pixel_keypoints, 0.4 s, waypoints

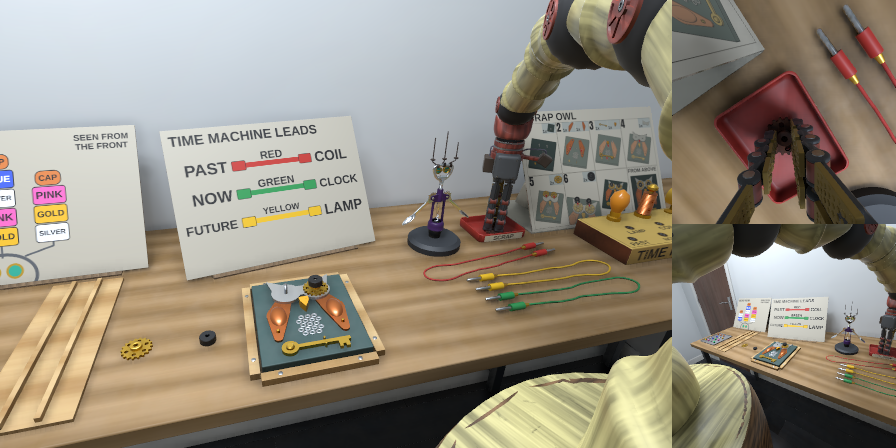R 387 -6 992, 0 90 45, -28 43 -86, 16. Base. Camera 463, 1 -89 -45

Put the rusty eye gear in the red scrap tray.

R665426499655488506656502493
